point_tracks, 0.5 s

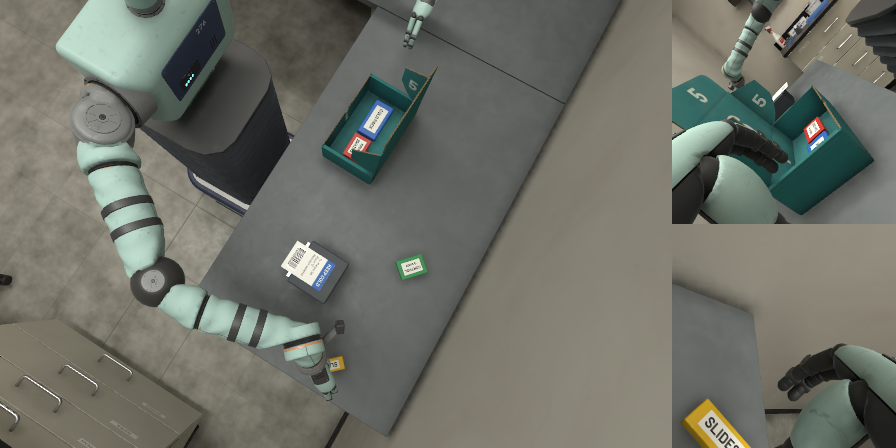R -23 340 934, 0 16 99, 31 94 -15, 59, tips 13 3 105, 18 75 105, 4 75 105. L 197 -489 1041, -12 43 89, 38 -81 45, 70, tips 13 2 104, 17 -80 105, 4 -81 105. Base. Camera 1888, 0 -16 -99
0: (323.7, 382.4, 0.815)
1: (320.1, 353.3, 0.940)
2: (330.4, 387.5, 0.928)
3: (0.013, 0.003, 0.105)
4: (0.018, 0.075, 0.105)
5: (0.004, 0.075, 0.105)
10: (427.0, -11.6, 0.933)
11: (416.8, 22.5, 1.061)
12: (406.4, 43.4, 1.020)
13: (0.013, 0.002, 0.104)
14: (0.017, -0.080, 0.105)
15: (0.004, -0.081, 0.105)
base: (0.000, 0.000, 0.000)

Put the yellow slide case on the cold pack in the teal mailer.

0: (325.0, 379.5, 0.875)
1: (322.6, 352.5, 1.000)
2: (330.2, 385.7, 0.987)
3: (0.013, 0.002, 0.105)
4: (0.017, 0.075, 0.105)
5: (0.004, 0.076, 0.105)
10: (427.1, -11.7, 0.934)
11: (416.8, 22.5, 1.061)
12: (406.5, 43.4, 1.021)
